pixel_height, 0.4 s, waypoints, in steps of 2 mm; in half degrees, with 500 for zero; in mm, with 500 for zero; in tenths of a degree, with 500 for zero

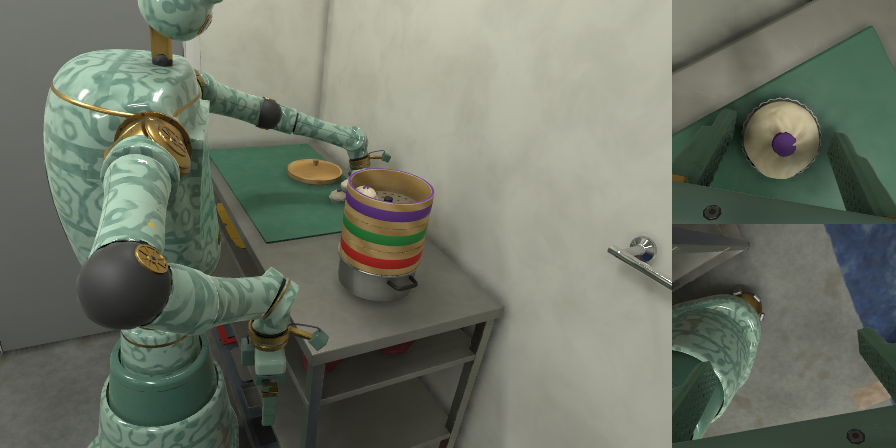R -55 686 627, -1 100 -1, 19 0 -98, 110. L 183 684 1455, 35 93 -10, -27 0 -96, 72. Base. Camera 1579, 5 47 88, 99 -10 0

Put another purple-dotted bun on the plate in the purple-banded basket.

R265390446 L368202443501500499500
